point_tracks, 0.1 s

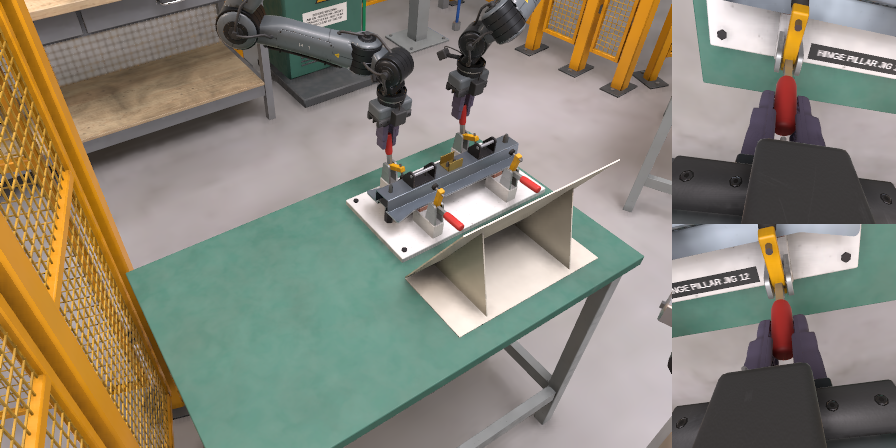R 126 -207 1399, -2 68 74, -85 38 -37, 19. L 330 -298 1486, -1 68 73, -85 37 -36, 19. Base. Camera 986, -2 -72 -69
0: (389.7, 99.6, 1.311)
1: (391.7, 137.4, 1.406)
2: (379.0, 142.4, 1.392)
10: (468.3, 70.9, 1.398)
11: (454.1, 112.9, 1.479)
12: (465.4, 108.5, 1.493)
base: (0.000, 0.000, 0.000)

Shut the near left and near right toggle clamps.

0: (396.7, 102.9, 1.290)
1: (398.9, 143.5, 1.378)
2: (389.4, 147.4, 1.368)
10: (476.2, 73.7, 1.377)
11: (464.9, 117.0, 1.455)
12: (473.2, 113.7, 1.465)
